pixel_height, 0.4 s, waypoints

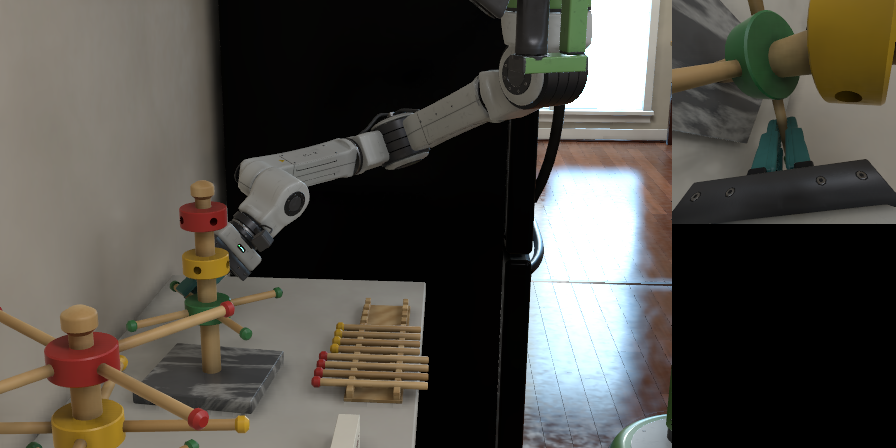R -245 541 1477, -67 61 -43, -52 -79 -33, 11. Base. Camera 671, 0 28 96, 100 1 0

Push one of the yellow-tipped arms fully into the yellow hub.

R189290131501500500510 B500500500
